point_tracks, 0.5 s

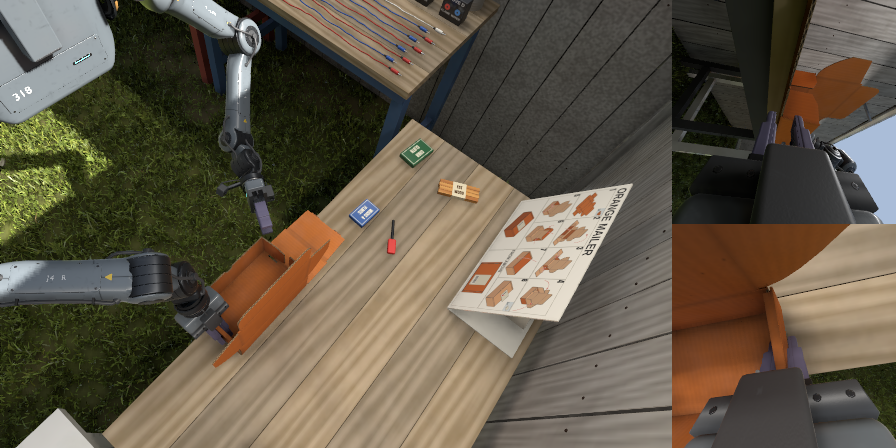R -258 252 967, 27 67 69, -64 66 -40, 13. L -185 7 1126, 34 85 -40, 11 -45 -88, 24. Base. Camera 1025, 10 -45 -89
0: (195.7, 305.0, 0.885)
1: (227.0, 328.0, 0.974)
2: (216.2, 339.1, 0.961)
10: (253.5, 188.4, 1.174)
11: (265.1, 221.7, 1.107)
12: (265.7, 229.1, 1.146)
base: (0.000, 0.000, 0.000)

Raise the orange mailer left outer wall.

0: (195.7, 304.8, 0.893)
1: (225.2, 329.3, 0.980)
2: (217.5, 337.1, 0.970)
10: (260.6, 192.4, 1.172)
11: (271.9, 226.5, 1.106)
12: (272.4, 233.3, 1.142)
